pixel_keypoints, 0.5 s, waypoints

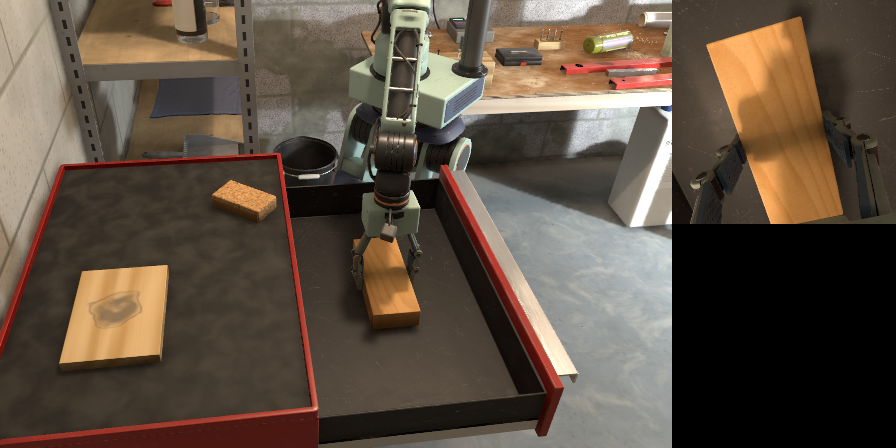R 95 104 1266, -2 81 58, -99 7 -13, 88. Camera 882, 3 -80 -60

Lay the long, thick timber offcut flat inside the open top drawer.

R552510505570580504523586505
